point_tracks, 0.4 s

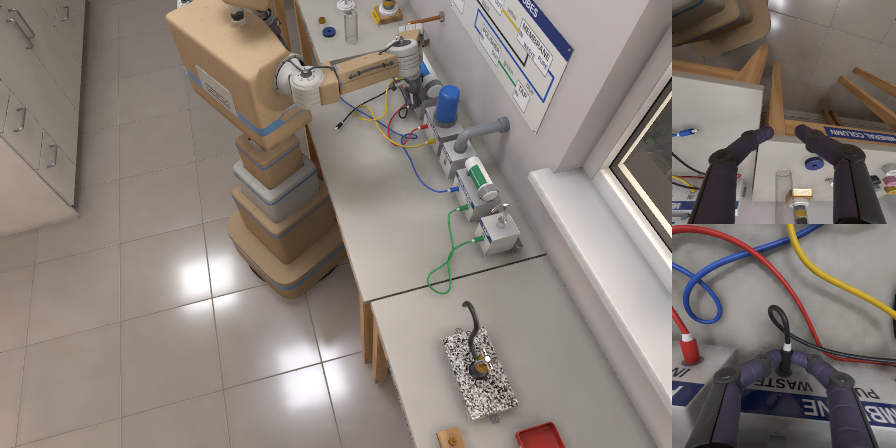R 284 -447 1754, 12 52 85, -33 -79 53, 7, tips 0 -10 144, 0 14 145. L -208 -711 1864, 32 33 89, -48 -75 45, 24, tips 0 21 146, 0 -19 146. Base. Camera 1328, -6 -52 -85
0: (411.0, 79.6, 1.652)
1: (411.9, 106.7, 1.747)
2: (408.9, 102.1, 1.761)
3: (0.000, -0.010, 0.144)
4: (0.000, 0.014, 0.145)
10: (270.0, 24.3, 1.757)
11: (280.8, 42.3, 1.874)
12: (285.5, 48.7, 1.855)
13: (0.000, 0.021, 0.146)
14: (0.000, -0.019, 0.146)
base: (0.000, 0.000, 0.000)

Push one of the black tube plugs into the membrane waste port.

0: (414.0, 78.9, 1.653)
1: (414.6, 105.3, 1.749)
2: (412.4, 101.9, 1.760)
3: (0.000, 0.021, 0.123)
4: (0.000, -0.032, 0.111)
10: (270.3, 24.3, 1.758)
11: (281.0, 42.3, 1.875)
12: (285.8, 48.7, 1.855)
14: (0.000, -0.020, 0.146)
